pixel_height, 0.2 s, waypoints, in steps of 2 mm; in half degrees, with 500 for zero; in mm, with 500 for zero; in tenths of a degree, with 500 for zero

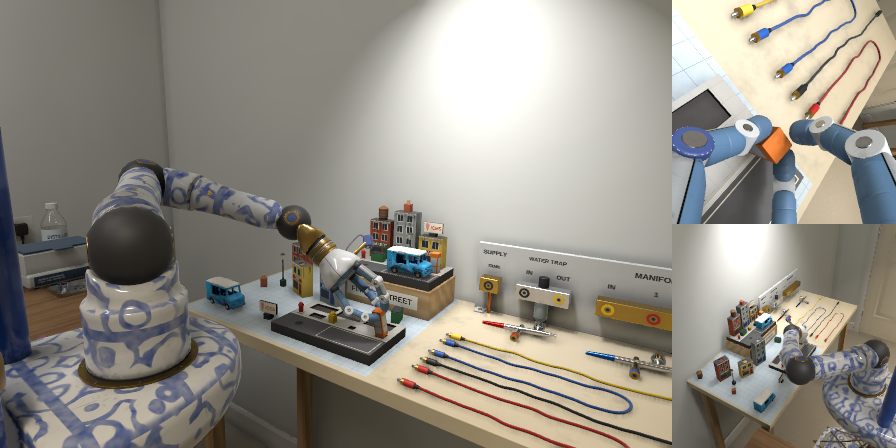R 89 324 784, 70 63 -33, -24 -23 -94, 18, tips 0 -19 147, 12 7 145, -15 9 146. Base. Camera 1206, 0 19 98, 100 -1 0

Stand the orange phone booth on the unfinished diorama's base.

R377309440500500500485t500503499i501500500m503496498 B500500500
